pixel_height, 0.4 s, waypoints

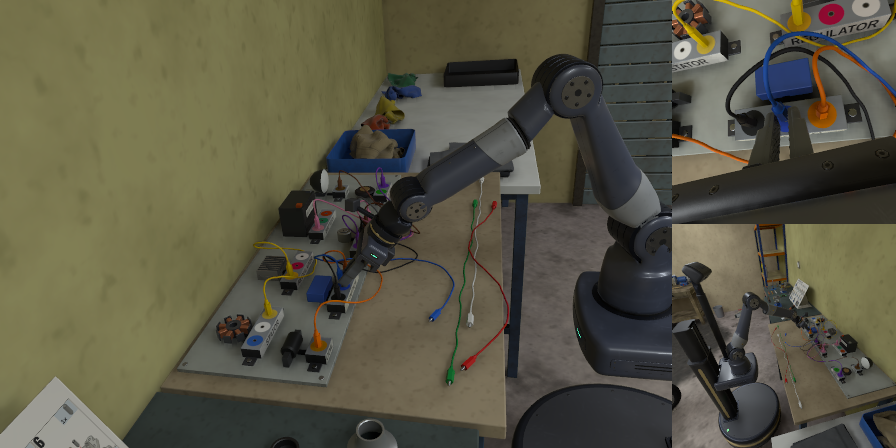R -47 632 963, -64 77 5, 11 2 99, 12. Base. Camera 684, -5 46 88, 99 11 0

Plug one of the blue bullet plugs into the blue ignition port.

R345271065500500500488 B500500500
